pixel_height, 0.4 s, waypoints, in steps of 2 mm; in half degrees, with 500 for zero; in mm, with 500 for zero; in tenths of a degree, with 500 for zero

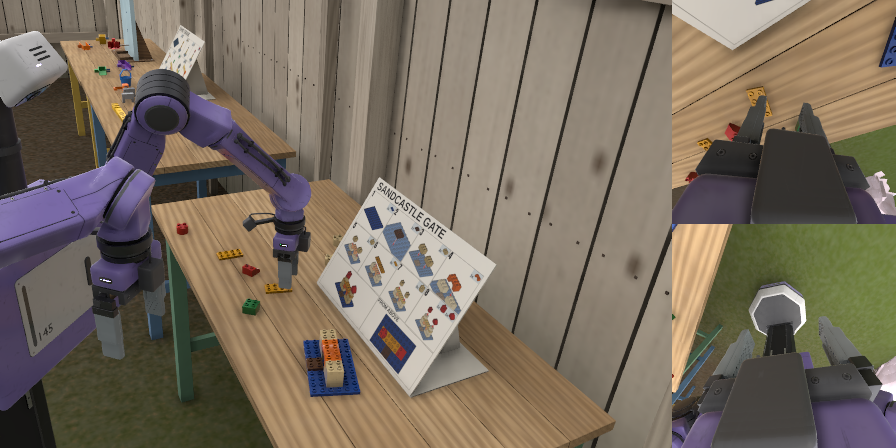R -254 540 689, 0 100 0, -28 0 -96, 94. L -64 742 1156, 1 100 0, -17 0 -98, 48. Base. Camera 1551, 3 46 89, 100 -6 0

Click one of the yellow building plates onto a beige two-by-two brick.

R134326505 L278270395501458501500
